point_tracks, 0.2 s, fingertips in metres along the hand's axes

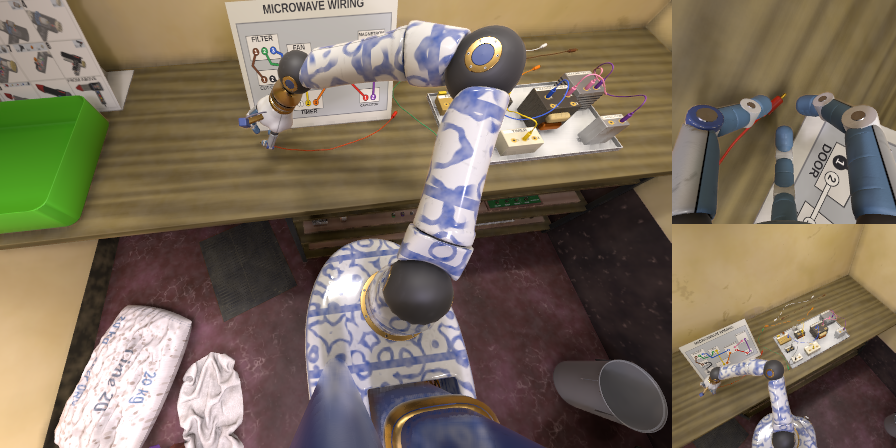R -198 -249 719, -49 19 85, -11 -98 15, 27, tips 0 -22 147, 19 11 146, -18 11 146. Base. Head -7 66. Camera 1455, 0 -41 -91
0: (276.6, 109.4, 0.616)
1: (264.3, 141.5, 0.715)
2: (263.2, 125.8, 0.722)
3 thumb: (0.000, -0.022, 0.147)
4 index: (0.019, 0.011, 0.146)
5 middle: (-0.018, 0.011, 0.146)
base: (0.000, 0.000, 0.000)
head: (-0.120, 1.149)

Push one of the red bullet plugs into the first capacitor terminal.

0: (274.3, 113.5, 0.636)
1: (262.5, 144.2, 0.734)
2: (261.4, 128.6, 0.742)
5 middle: (-0.019, 0.011, 0.146)
